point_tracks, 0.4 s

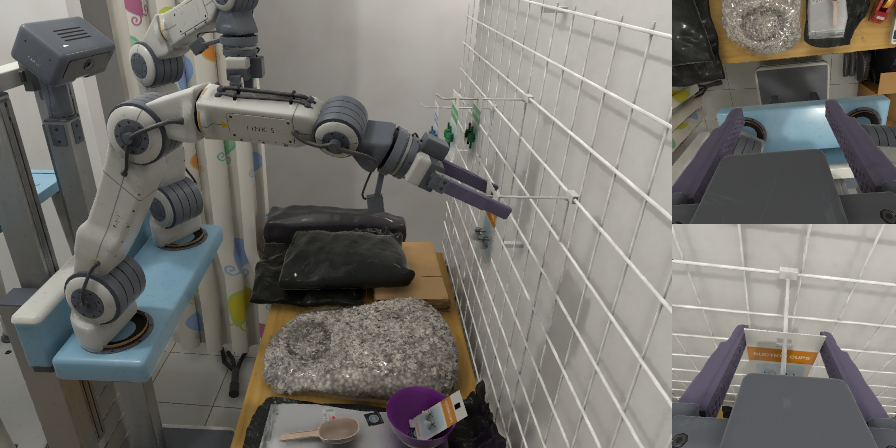R 227 -37 733, 91 39 15, -5 45 -89, 69. L -176 -190 1007, 0 89 45, -6 45 -89, 80. Camera 918, 0 -89 -45
0: (419.6, 163.0, 0.716)
1: (486.7, 185.6, 0.773)
2: (500.8, 210.7, 0.694)
10: (240.3, 63.6, 0.953)
11: (239.9, 134.0, 0.963)
12: (250.7, 119.6, 1.052)

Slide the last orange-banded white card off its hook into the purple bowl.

0: (381.1, 156.8, 0.715)
1: (451.2, 180.5, 0.771)
2: (460.8, 203.9, 0.695)
10: (240.3, 63.5, 0.953)
11: (239.8, 133.9, 0.963)
12: (250.7, 119.6, 1.052)
